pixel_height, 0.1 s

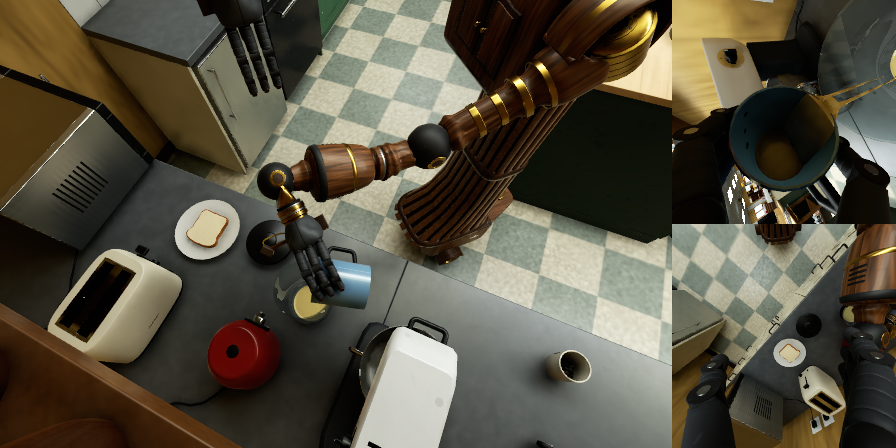R -181 439 553, 0 100 0, 35 0 -94, 126, tips 0 -75 145, 23 74 147, 0 74 147, -23 74 147. L -55 687 184, 43 48 -76, -6 86 51, 85, tips 0 50 145, 23 -49 147, 0 -52 147, -23 -51 147. Camera 974, -5 91 42, 100 6 0

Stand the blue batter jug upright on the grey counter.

R254056536 L329280287501500505485t500469496i500516499m500518499r500517499
